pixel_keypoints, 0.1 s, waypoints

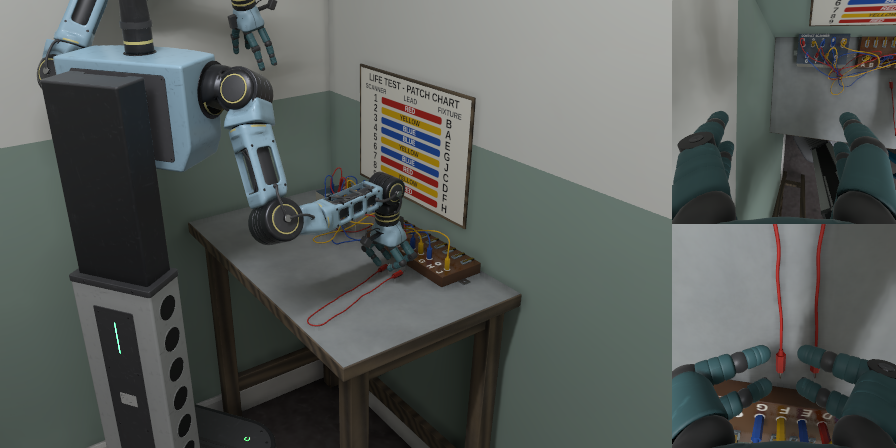R 133 109 1669, 8 87 49, -72 -29 63, 22, tips 19 -19 109, 19 19 109, -19 20 109, -19 -20 109. L -215 -446 1766, 11 75 66, 59 48 -64, 112, tips 19 66 131, 19 -66 131, -19 -66 131, -19 66 131. Base. Camera 853, -2 -90 -43

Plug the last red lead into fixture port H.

R550498498561566497545555500t500495500i500504500m500503500r500497500 L409182501431259500406235500 B500500500
